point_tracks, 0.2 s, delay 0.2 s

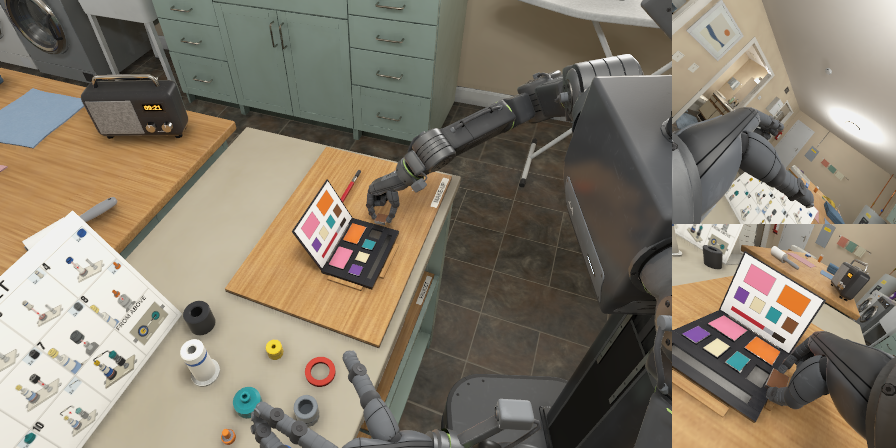R 101 -18 1104, -3 84 54, -93 -22 29, 14, tips 13 19 105, 13 53 106, 6 38 53, -9 36 48, -19 35 43. L -22 144 428, -63 -60 48, 74 -30 60, 81, tips 13 10 103, 18 -89 104, 3 -89 105, -11 -90 102, -24 -88 86. Base. Camera 862, -7 -67 -73
0: (383.6, 167.7, 1.039)
1: (386.3, 216.8, 1.099)
2: (372.2, 213.6, 1.109)
3: (0.013, 0.019, 0.105)
4: (0.013, 0.053, 0.106)
5: (0.006, 0.038, 0.053)
6: (-0.009, 0.036, 0.048)
7: (-0.019, 0.035, 0.043)
10: (404.9, 505.9, 0.370)
11: (350.9, 359.3, 0.459)
12: (262.6, 416.1, 0.398)
13: (0.013, 0.010, 0.103)
14: (0.018, -0.089, 0.104)
15: (0.003, -0.089, 0.105)
16: (-0.011, -0.090, 0.102)
17: (-0.024, -0.088, 0.086)
base: (0.000, 0.000, 0.000)

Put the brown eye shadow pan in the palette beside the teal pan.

0: (377.2, 180.3, 1.038)
1: (376.4, 228.1, 1.099)
2: (368.2, 225.7, 1.106)
3: (0.014, 0.027, 0.103)
4: (0.014, 0.045, 0.103)
5: (0.005, 0.038, 0.054)
7: (-0.018, 0.035, 0.043)
10: (403.0, 506.9, 0.371)
11: (349.5, 360.1, 0.459)
12: (261.0, 417.0, 0.399)
